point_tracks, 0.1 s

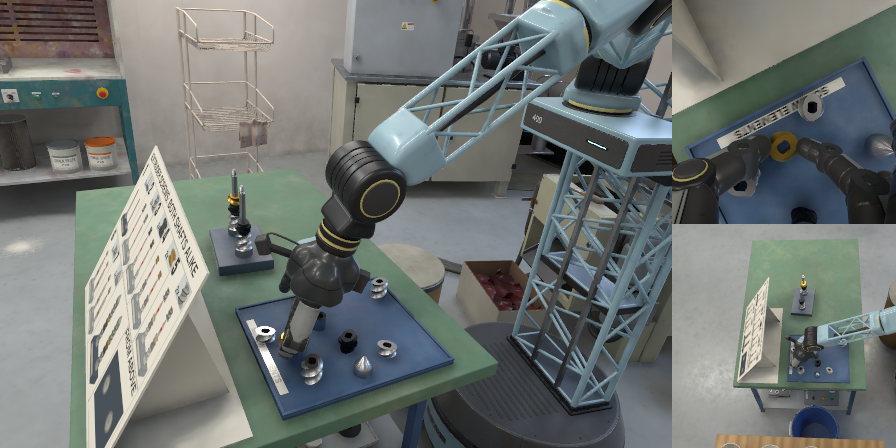R -69 170 718, -38 81 45, 7 -46 89, 24, tips 0 -25 175, 30 110 168, 0 22 177, -30 110 169. Camera 532, 6 -89 -46
0: (318.9, 274.3, 0.664)
1: (287.9, 343.4, 0.698)
2: (292.5, 324.3, 0.737)
3: (0.000, -0.025, 0.175)
4: (0.030, 0.110, 0.168)
5: (0.000, 0.022, 0.177)
6: (-0.030, 0.110, 0.169)

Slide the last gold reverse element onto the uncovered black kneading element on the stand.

0: (315.7, 245.3, 0.667)
1: (285.7, 311.9, 0.709)
2: (289.3, 300.3, 0.735)
3: (0.000, -0.018, 0.173)
4: (0.030, 0.102, 0.173)
5: (0.000, 0.010, 0.173)
6: (-0.030, 0.102, 0.174)
